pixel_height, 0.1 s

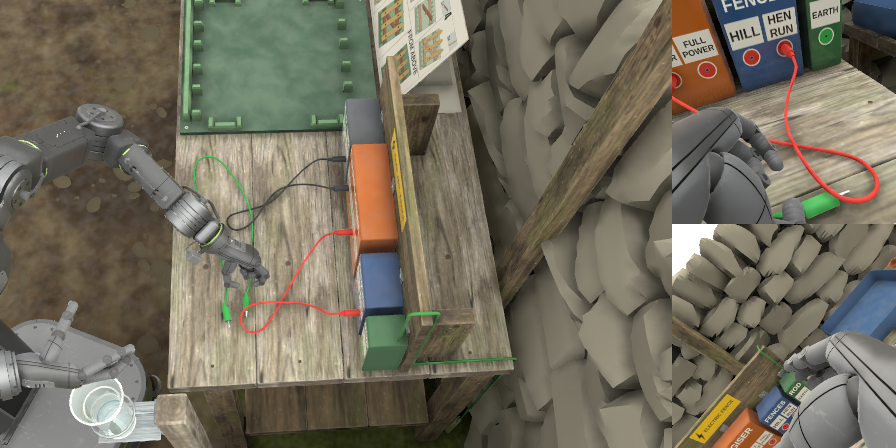R -273 984 332, 53 14 84, 80 23 -55, 81, tips 13 -10 103, 18 89 104, 3 90 105, -11 90 102, -24 88 86. L -106 1392 566, 5 87 -49, -99 0 -10, 14, tips 14 -21 91, 14 -59 91, 6 -36 62, -8 -34 55, -18 -33 50. Base. Camera 1436, 5 89 46, 100 -6 0

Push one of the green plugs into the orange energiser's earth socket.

R099329452500500500500 L246298019500501500501t500500500i500500500m500500500r500500500l500500500 B500500500
